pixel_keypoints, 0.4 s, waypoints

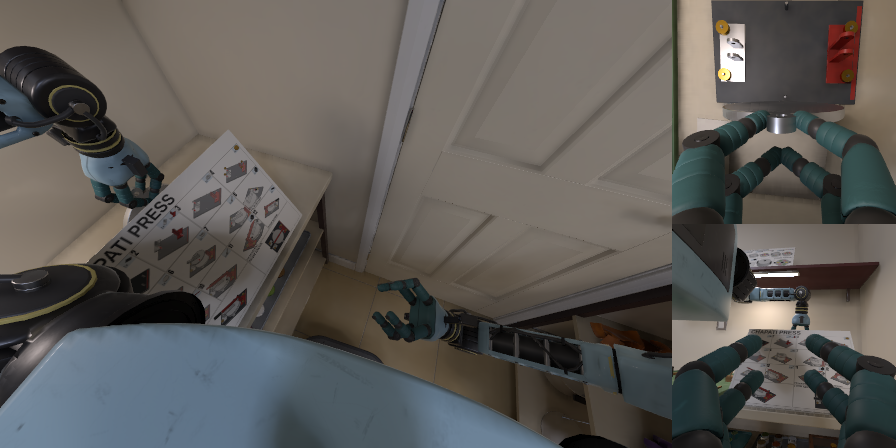R 97 144 415, -84 -43 -33, 25 -85 47, 36, tips 19 -26 131, 19 26 131, -19 26 131, -19 -27 131. L -396 -59 459, -25 48 84, 28 -80 53, 17, tips 19 14 130, 19 -19 131, -19 -7 129, -19 3 129. Base. Head 17 57. Camera 1398, 0 -54 -84

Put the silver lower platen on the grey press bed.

R596642500549641496553590503t500500500i500500500m500500500r500500500 L273405574296448539288458557t500474487i500543469m500535472r500466471 B500500500
